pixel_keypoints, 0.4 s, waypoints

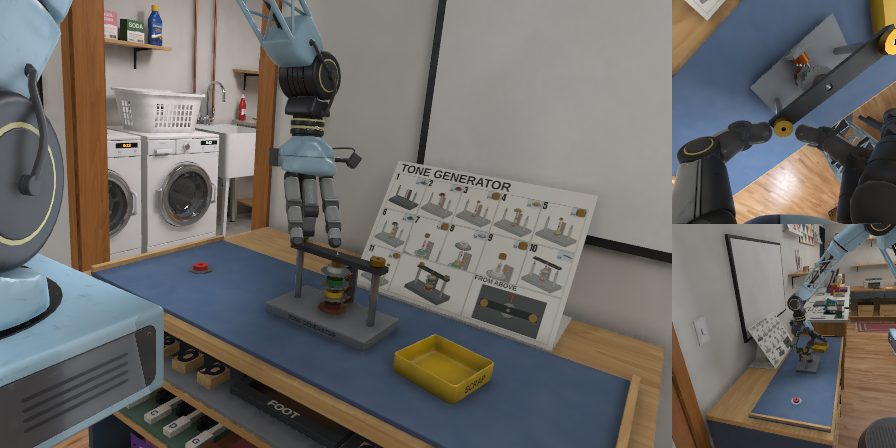R -61 18 906, -6 99 14, 23 15 -96, 28, tips 0 -27 158, 30 125 157, 0 24 160, -30 125 157. Camera 411, 9 -96 -26

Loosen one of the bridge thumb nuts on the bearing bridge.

R475416499471512494460515507t500505500i500500500m500495500r500499500
